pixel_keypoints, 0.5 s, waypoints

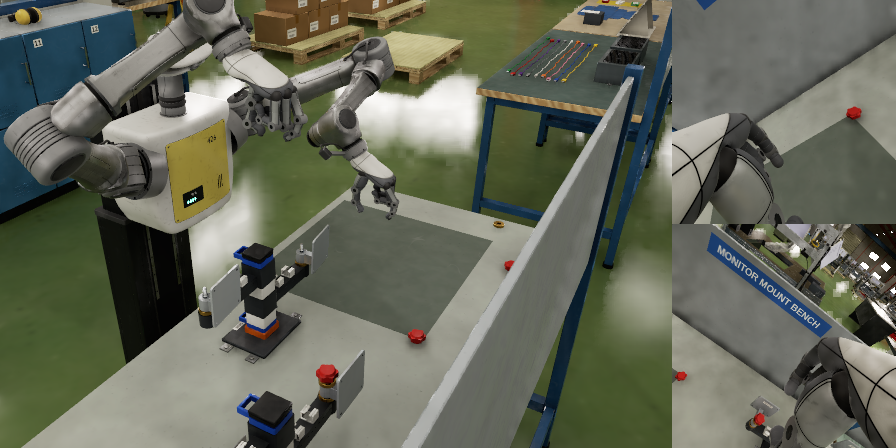R -105 -149 1075, -1 87 49, 86 26 -44, 22, tips 15 24 122, 17 78 123, 7 47 80, -11 43 71. L 94 -28 1547, -2 88 47, -91 -21 36, 38, tips 13 -13 129, 16 -88 130, 6 -47 80, -11 -43 71. Base. Camera 940, 1 -87 -50

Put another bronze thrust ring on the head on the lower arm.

R435263501429365499447371501t500500500i500500500m500500500r500500499 L582413556568474553587480556t501496495i501508494m500500500r500500501 B500500500
